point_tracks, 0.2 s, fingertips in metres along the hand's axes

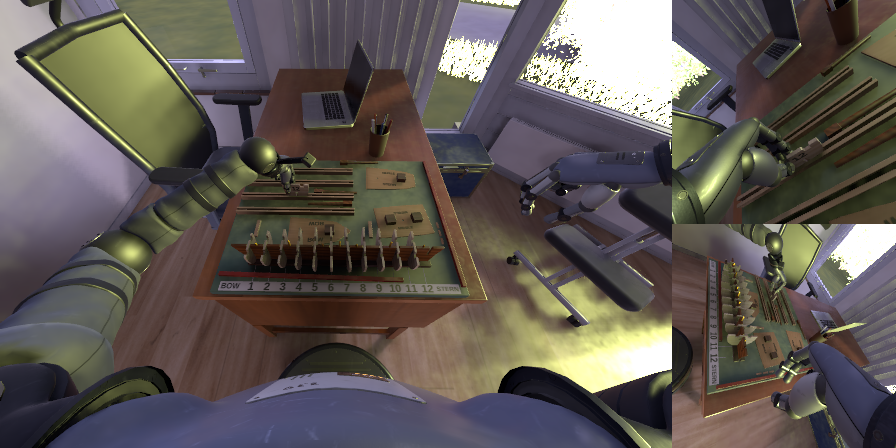R 369 -22 403, 0 58 82, -76 -54 37, 20, tips 15 29 125, 24 64 125, 6 64 125, -10 40 66, -21 39 60. L -145 -115 686, 0 58 82, -1 82 -58, 2, tips 15 -38 125, 24 -54 126, 6 -55 125, -10 -40 66, -22 -39 59. Base. Head 0 54. Camera 568, 0 -58 -82
0: (606.0, 156.2, 0.305)
1: (552.3, 216.7, 0.396)
2: (527.8, 205.2, 0.411)
3 thumb: (0.015, 0.029, 0.125)
4 index: (0.024, 0.064, 0.125)
5 middle: (0.006, 0.064, 0.125)
6 ring: (-0.010, 0.040, 0.066)
7 little: (-0.021, 0.039, 0.060)
10: (279.7, 152.7, 0.588)
11: (287.2, 188.0, 0.679)
12: (288.1, 182.8, 0.692)
13 thumb: (0.015, -0.038, 0.125)
14 index: (0.024, -0.054, 0.126)
15 middle: (0.006, -0.055, 0.125)
16 ring: (-0.010, -0.040, 0.066)
17 little: (-0.022, -0.039, 0.059)
base: (0.000, 0.000, 0.000)
head: (0.001, 0.950)

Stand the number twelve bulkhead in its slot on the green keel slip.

0: (606.0, 156.1, 0.305)
1: (552.1, 216.6, 0.396)
2: (527.9, 205.2, 0.411)
4 index: (0.023, 0.065, 0.125)
5 middle: (0.006, 0.064, 0.126)
10: (279.6, 152.2, 0.587)
11: (287.1, 187.4, 0.679)
12: (288.0, 182.7, 0.690)
13 thumb: (0.017, -0.053, 0.119)
14 index: (0.022, -0.049, 0.123)
15 middle: (0.006, -0.049, 0.122)
16 ring: (-0.010, -0.040, 0.063)
17 little: (-0.021, -0.040, 0.057)
